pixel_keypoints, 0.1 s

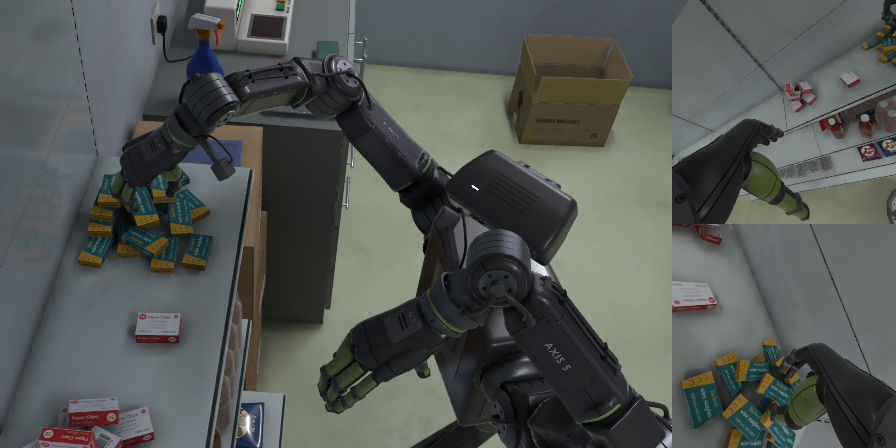R -297 -44 1349, -15 47 87, -90 30 -31, 47, tips 15 16 124, 24 77 125, 6 78 125, -10 40 66, -21 39 59. L 47 181 992, -8 69 72, 97 -11 21, 96, tips 15 12 123, 21 -106 124, 4 -106 125, -13 -107 122, -28 -104 102. Base. Camera 2302, 8 -69 -72

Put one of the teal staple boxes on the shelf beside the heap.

R310401504332452503296469504t500500500i500499500m500500500r500500499l500500500
